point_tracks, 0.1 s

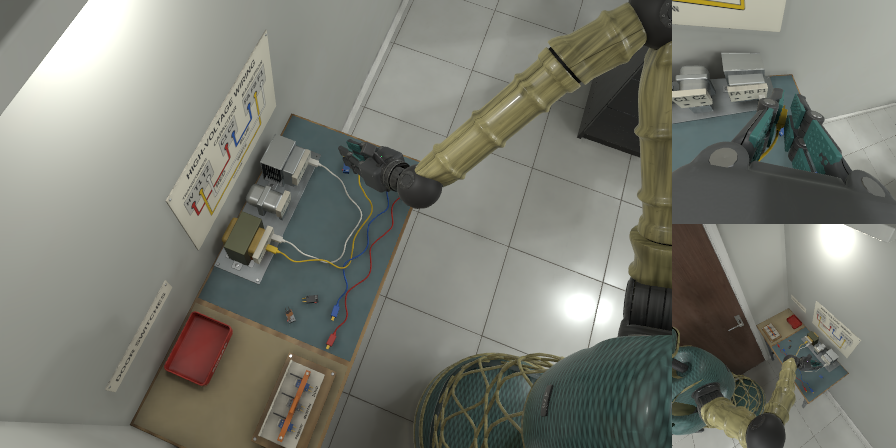R 35 -159 1200, -55 -37 75, 76 -59 26, 13. Camera 1229, 3 -37 -93
0: (383.3, 168.6, 1.110)
1: (345.1, 157.0, 1.196)
2: (356.0, 148.9, 1.204)

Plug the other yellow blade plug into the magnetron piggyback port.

0: (379.8, 170.5, 1.146)
1: (337.1, 164.8, 1.221)
2: (343.7, 156.6, 1.230)
